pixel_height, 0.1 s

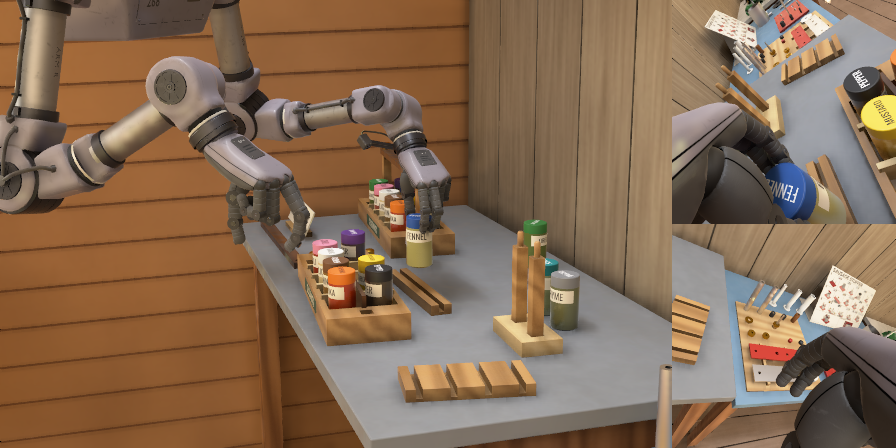R -99 319 1232, 0 100 1, 92 0 -39, 63, tips 14 8 124, 24 85 125, 5 85 126, -11 40 66, -27 38 59. L 145 439 1767, 1 100 1, -41 0 91, 40, tips 15 -15 125, 23 -71 125, 5 -70 125, -12 -43 56, -28 -40 51. Base. Camera 588, -1 24 97, 100 3 0

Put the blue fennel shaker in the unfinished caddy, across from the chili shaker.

R265235269500500500501t500500500i500500500m500500500r500500500l500500500 L403214162500531501486t502475495i499512497m500513496r500500500l500500500 B500500500
